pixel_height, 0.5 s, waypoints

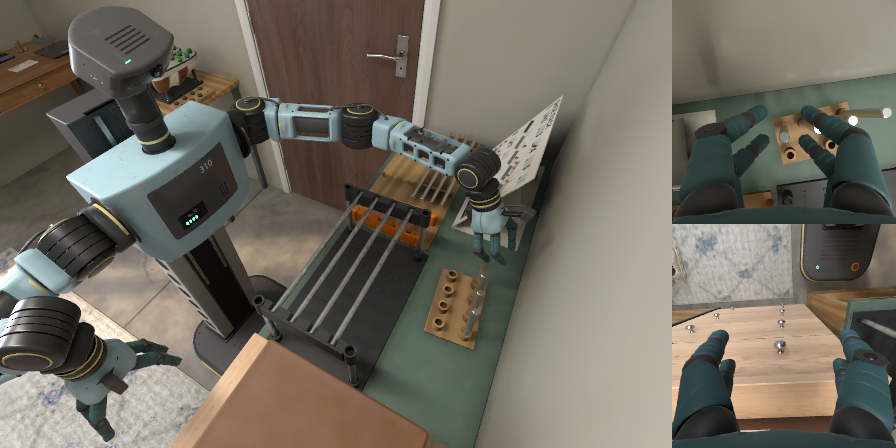R -375 580 167, 0 100 0, 55 0 83, 112, tips 19 -66 131, 19 66 131, -19 66 131, -19 -66 131. L 327 658 469, 35 89 -28, -63 0 -78, 34, tips 19 25 131, 19 -25 131, -19 -25 131, -19 25 131. Base. Camera 835, -6 75 66, 100 7 0

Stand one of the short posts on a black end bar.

R135387255500500500500t500500500i500500500m500500500r500500500 L494260139500500500501t500501500i500500500m500500500r500500500 B500500500
